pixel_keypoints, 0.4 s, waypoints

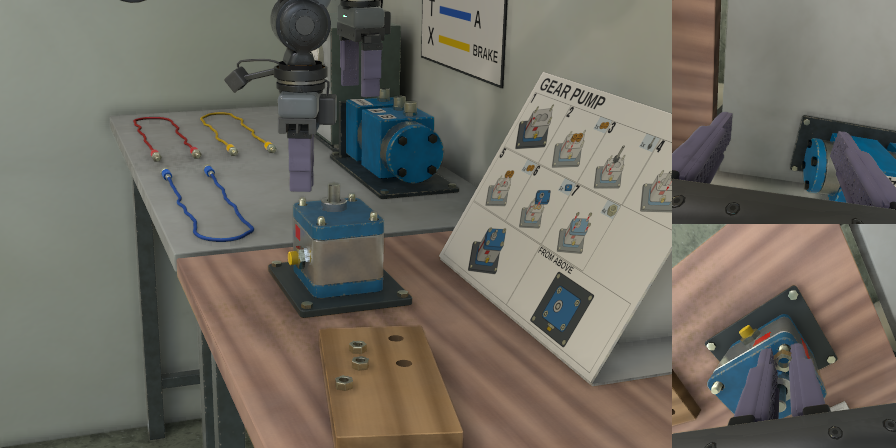R -46 -59 1357, 0 95 31, 7 -30 95, 16. L 38 -226 1635, 0 95 31, -29 -29 91, 94. Base. Camera 500, 0 -95 -31

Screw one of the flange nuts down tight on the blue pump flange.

R465308501465443507466438496 L523176500512281500534298500 B500500500
